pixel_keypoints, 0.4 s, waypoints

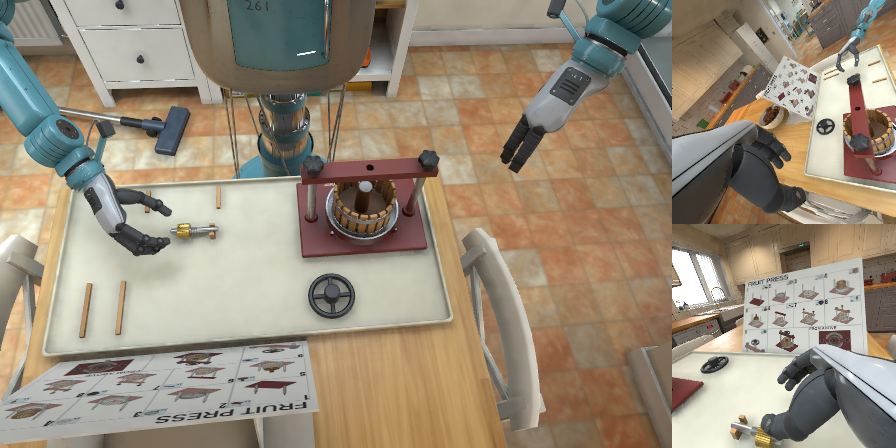R -313 5 865, 72 29 63, 6 88 -47, 46, tips 15 16 124, 22 77 126, 4 77 125. L 273 -113 706, -7 48 88, 63 -66 41, 40, tips 15 -20 125, 22 -74 126, 4 -74 126. Base. Camera 860, 6 -48 -88

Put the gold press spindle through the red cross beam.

R269464521337477516334516522t500506499i500495500m500497499 L721296500693366501672404499t501500500i500500499m499500500 B500500500
